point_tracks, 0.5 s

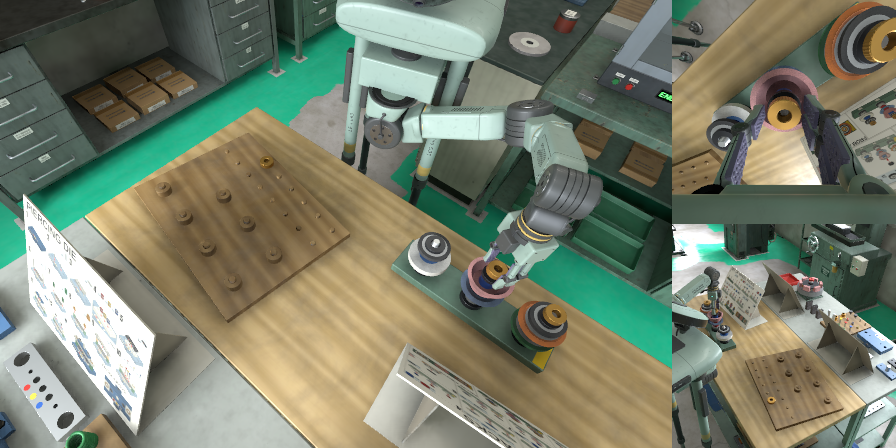R 334 91 745, -5 57 82, 26 80 -54, 49. Base. Camera 835, 5 -57 -82
0: (525.3, 235.6, 0.647)
1: (489.3, 253.0, 0.764)
2: (506.1, 282.0, 0.727)
base: (0.000, 0.000, 0.000)

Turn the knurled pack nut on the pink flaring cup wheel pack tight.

0: (525.5, 235.8, 0.647)
1: (488.8, 259.1, 0.756)
2: (506.4, 275.9, 0.735)
